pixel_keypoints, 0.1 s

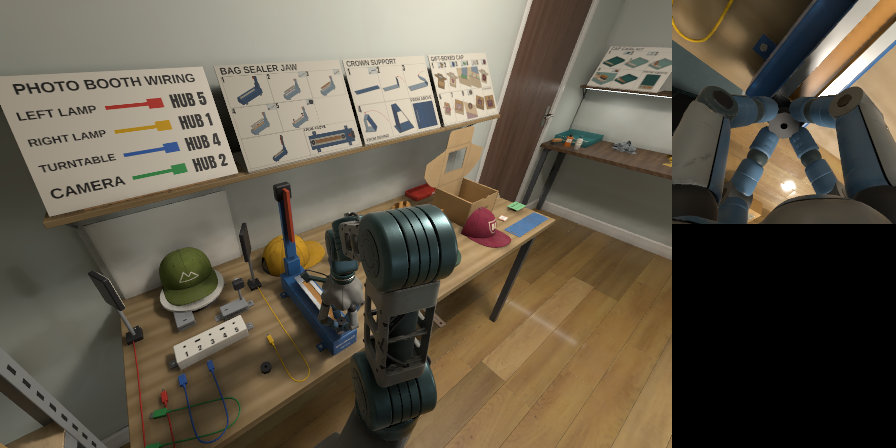R 15 260 777, -1 84 55, 87 -27 42, 23, tips 0 -21 157, 20 0 157, 0 21 157, -20 0 157. Base. Head -52 33. Camera 750, 0 -84 -55

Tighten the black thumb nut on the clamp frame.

R505594500500641512510642489t500514494i479500489m500479489r522500488 B500500500 E500501
